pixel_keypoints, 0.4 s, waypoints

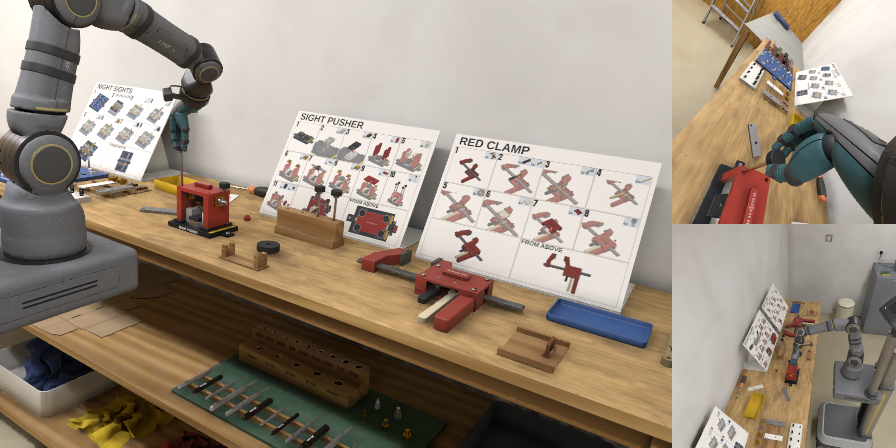R -355 -182 1318, -6 95 31, -58 -28 76, 17, tips 12 22 105, 21 51 106, 5 52 105. Base. Camera 422, 7 -96 -28

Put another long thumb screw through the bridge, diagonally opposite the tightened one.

R344313503348393510342390497t502515496i498492497m500494497 B500500500
